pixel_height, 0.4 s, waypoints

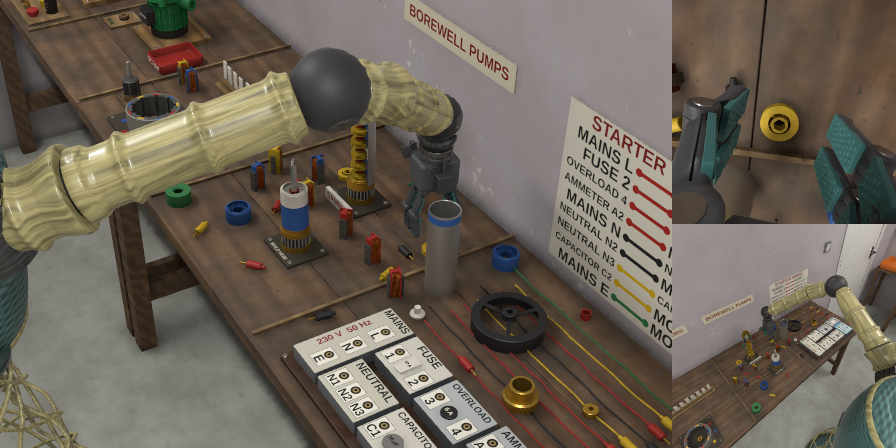R 178 1181 1611, -1 100 0, 93 1 36, 66. Base. Camera 1248, 0 59 80, 100 1 0

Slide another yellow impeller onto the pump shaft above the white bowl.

R429225052500500499500 B500500500
